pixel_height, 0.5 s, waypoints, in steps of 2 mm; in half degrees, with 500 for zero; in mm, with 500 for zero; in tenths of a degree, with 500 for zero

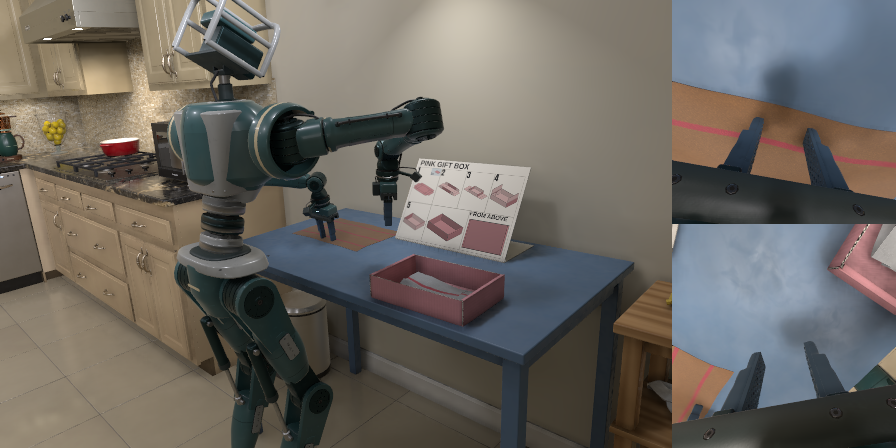R 128 425 1500, -3 100 3, -3 3 -100, 44. L -66 559 1799, 12 99 11, -68 0 73, 44. Base. Camera 1374, -2 28 96, 100 7 0

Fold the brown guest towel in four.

R387218475 L311241406499500501500
